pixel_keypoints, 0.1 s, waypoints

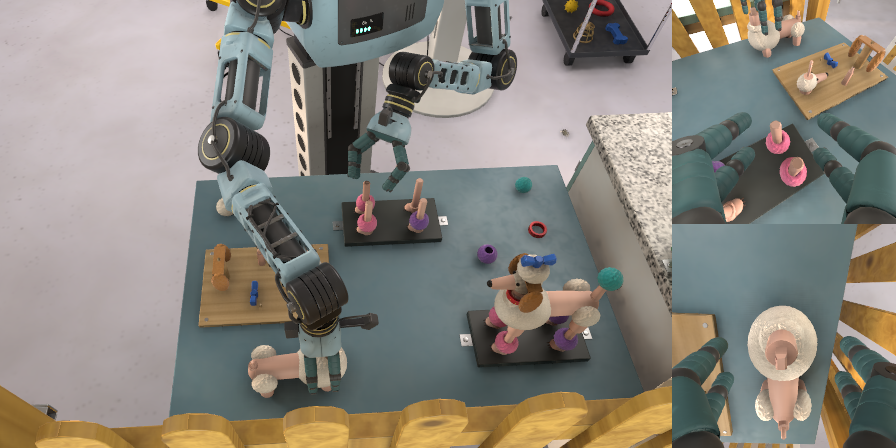R -26 221 926, 0 57 82, 10 82 -57, 99, tips 19 -58 131, 19 58 131, -19 58 131, -19 -58 131. L 72 -91 1074, -34 93 11, -90 -36 25, 58, tips 19 37 131, 19 -37 131, -19 -36 131, -19 37 131. Base. Camera 981, 0 -57 -82

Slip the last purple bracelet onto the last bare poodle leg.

R482647500481641501487745498t500500500i500501500m500500500r500499500 L582355466541433468578454467t500500500i500500500m500500500r500500500 B500500500
